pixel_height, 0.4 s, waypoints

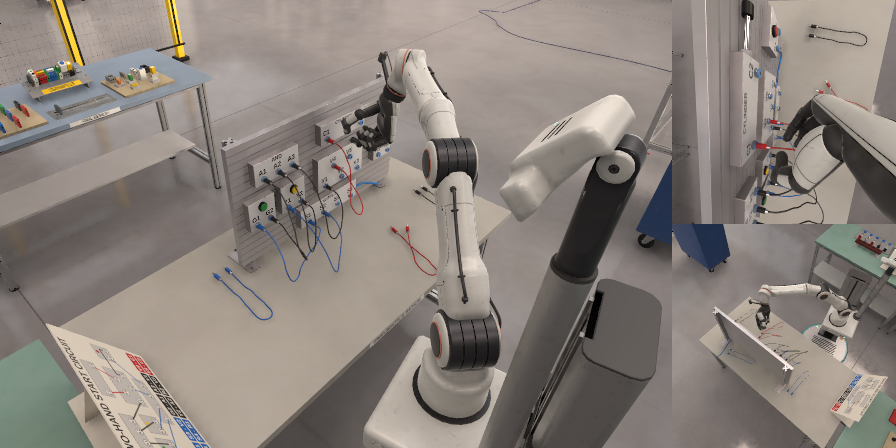R 38 713 1306, -86 51 -9, 46 83 32, 10, tips 25 44 155, 25 90 157, 9 61 105, -14 57 94, -30 55 85. Base. Camera 1093, 0 63 78, 100 -1 0

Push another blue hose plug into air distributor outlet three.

R332145404495502473499t500500499i500499500m500500500r500500500l500500500 B500500500
